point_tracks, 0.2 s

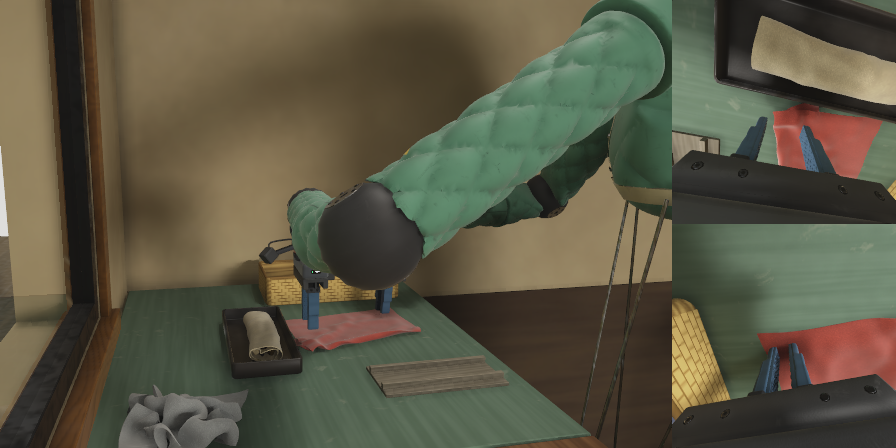R 107 190 1473, -7 98 16, 40 17 -90, 15. L -50 181 1229, -1 98 19, -23 -18 96, 46. Base. Camera 467, 1 -98 -18
0: (385.7, 254.7, 1.454)
1: (378.1, 303.3, 1.489)
2: (385.0, 307.7, 1.457)
10: (309.2, 256.3, 1.207)
11: (306.0, 311.6, 1.261)
12: (312.5, 322.7, 1.197)
base: (0.000, 0.000, 0.000)

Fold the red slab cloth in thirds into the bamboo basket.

0: (384.9, 254.4, 1.458)
1: (377.2, 302.9, 1.493)
2: (384.1, 307.3, 1.462)
10: (309.2, 256.3, 1.207)
11: (306.0, 311.5, 1.261)
12: (312.5, 322.7, 1.198)
